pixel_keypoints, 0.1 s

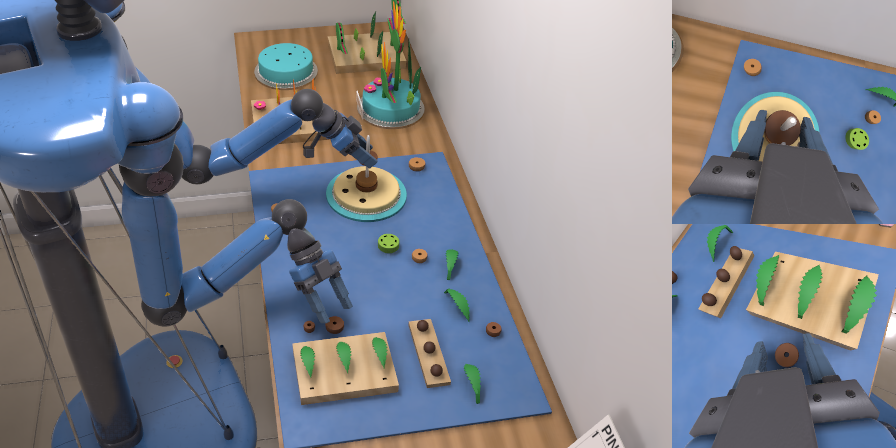R -3 185 1717, 43 89 13, -77 43 -47, 53. L 80 -173 1999, 66 47 59, 17 67 -73, 48. Base. Camera 2193, 0 -73 -68

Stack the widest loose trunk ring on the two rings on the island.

R474553500 L499370509533418510528396507 B500500500
